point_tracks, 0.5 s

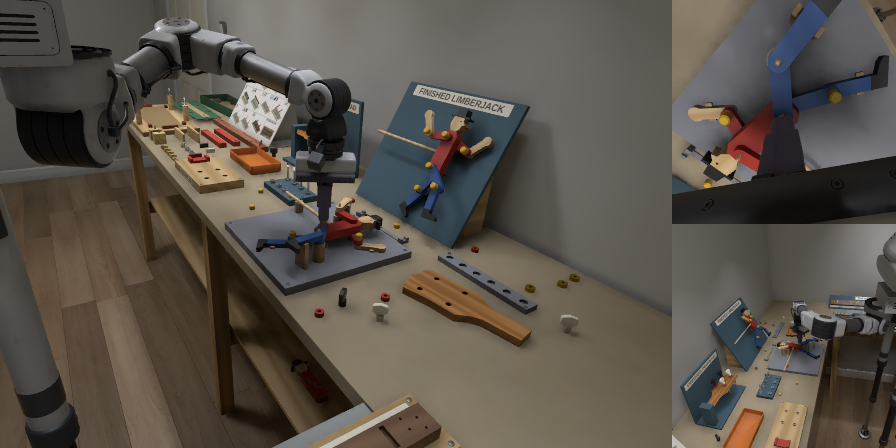R -25 -21 867, -5 90 43, -100 -2 -6, 0. Base. Camera 440, 5 -90 -43
0: (324.9, 154.0, 0.816)
1: (327.6, 212.7, 0.867)
2: (317.6, 212.5, 0.866)
base: (0.000, 0.000, 0.000)

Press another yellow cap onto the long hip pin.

0: (325.3, 150.5, 0.816)
1: (327.8, 210.0, 0.865)
2: (317.8, 209.6, 0.864)
